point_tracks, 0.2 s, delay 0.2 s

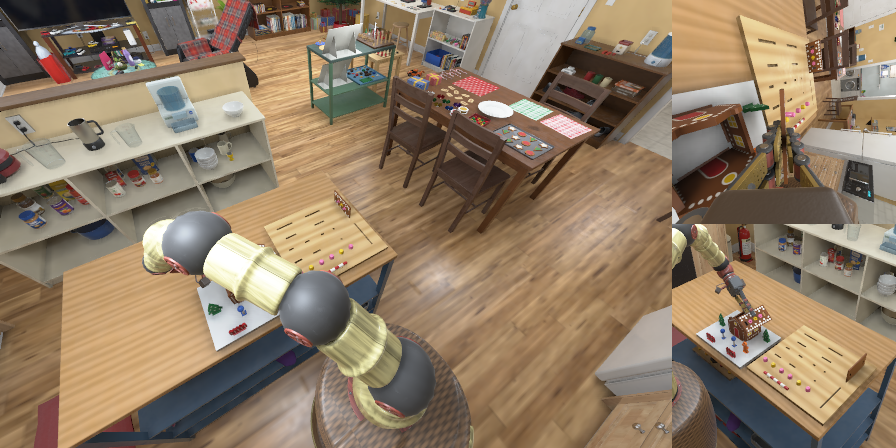R -309 129 938, 73 9 68, 57 -63 -53, 5. Base. Camera 1846, 1 -62 -78
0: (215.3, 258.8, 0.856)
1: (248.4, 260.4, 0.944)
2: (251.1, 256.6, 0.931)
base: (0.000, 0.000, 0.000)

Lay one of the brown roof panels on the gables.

0: (205.8, 268.9, 0.853)
1: (239.6, 267.4, 0.944)
2: (241.4, 263.6, 0.935)
